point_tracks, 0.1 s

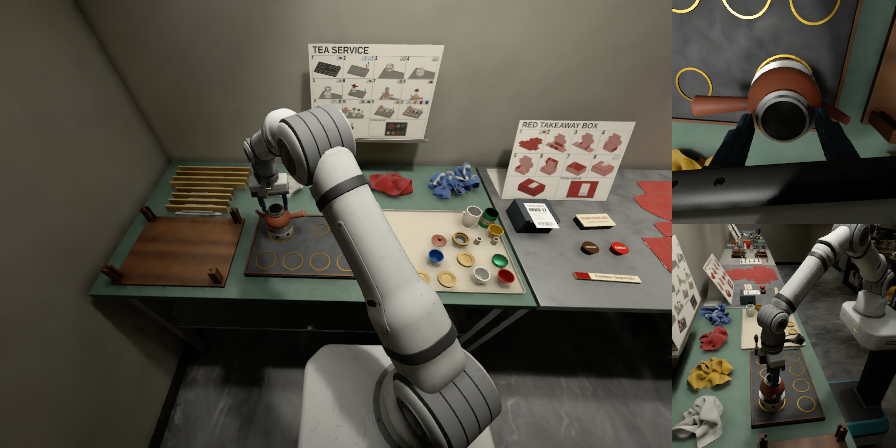R -200 -54 894, 0 64 77, -99 11 -9, 59. Base. Camera 806, 0 -63 -78
0: (266.9, 178.4, 0.801)
1: (286.2, 205.1, 0.897)
2: (261.8, 207.7, 0.890)
base: (0.000, 0.000, 0.000)

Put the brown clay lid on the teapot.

0: (266.6, 176.7, 0.796)
1: (286.1, 203.8, 0.892)
2: (261.5, 206.3, 0.885)
